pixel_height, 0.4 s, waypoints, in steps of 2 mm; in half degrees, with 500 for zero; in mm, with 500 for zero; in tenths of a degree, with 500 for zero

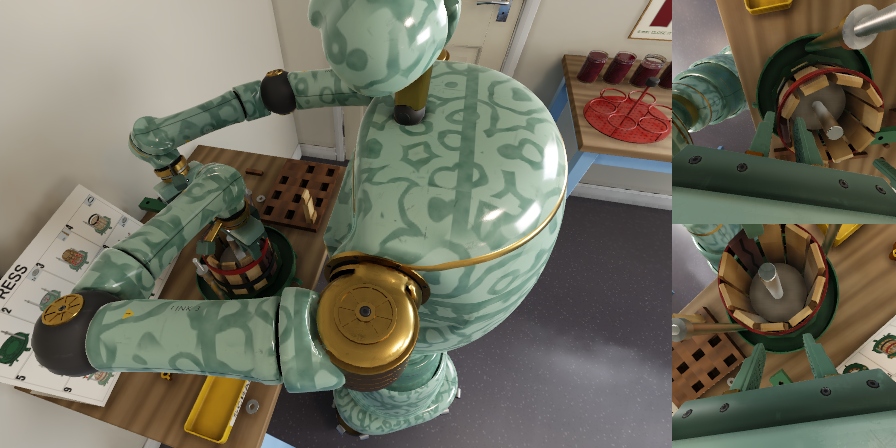R -353 634 513, 26 94 -23, -67 0 -75, 50. L -229 632 409, 0 100 1, -79 0 61, 26. Base. Camera 1628, -5 80 60, 100 6 0

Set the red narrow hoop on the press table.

R211223482500500500500 L253256483 B500500500
